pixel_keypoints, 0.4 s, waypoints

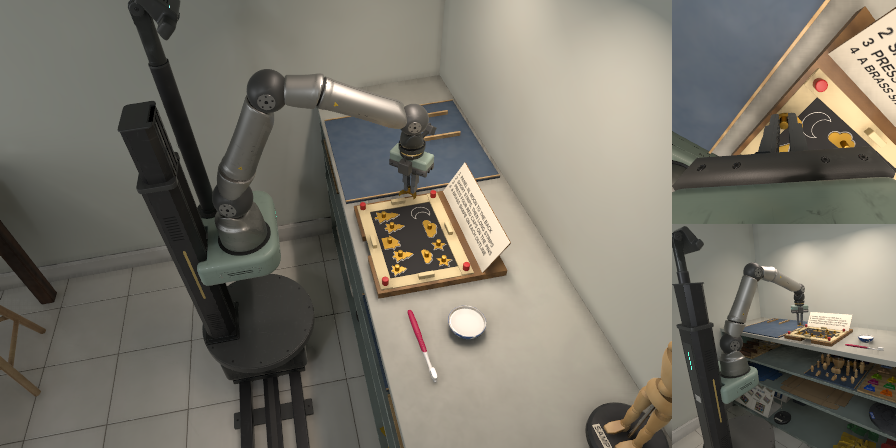R 209 -104 1408, 8 70 71, 81 37 -45, 11. Base. Camera 1010, -8 -70 -71

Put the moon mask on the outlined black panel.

R580404488575454486582455492 B500500500
